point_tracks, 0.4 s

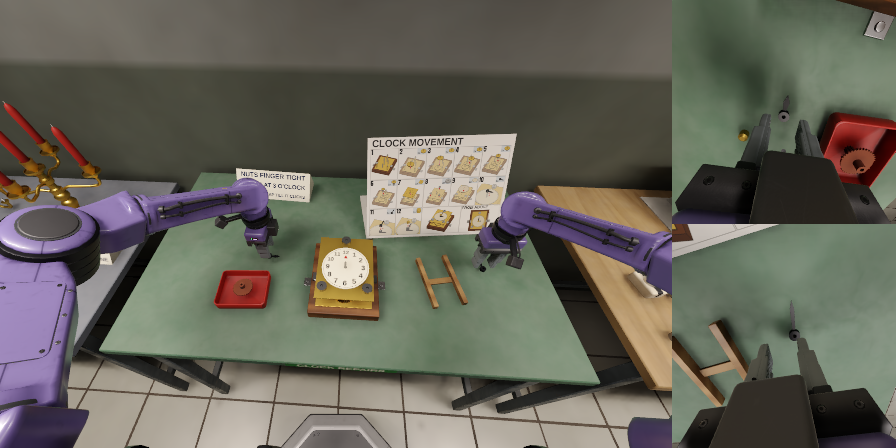R 407 104 759, -1 65 76, 100 1 0, 34. L -199 69 793, 0 64 77, -4 77 -64, 34. Base. Head 0 50. Camera 696, 0 -64 -77
0: (503.6, 233.8, 0.667)
1: (473.2, 260.6, 0.759)
2: (492.7, 260.7, 0.759)
10: (256.5, 219.9, 0.701)
11: (263.8, 254.9, 0.776)
12: (267.5, 239.6, 0.810)
base: (0.000, 0.000, 0.000)
head: (0.000, 0.874)

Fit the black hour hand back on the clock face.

0: (509.1, 234.2, 0.671)
1: (478.1, 260.1, 0.764)
2: (498.0, 261.3, 0.761)
10: (256.6, 219.8, 0.701)
11: (263.9, 254.9, 0.776)
12: (267.6, 239.6, 0.810)
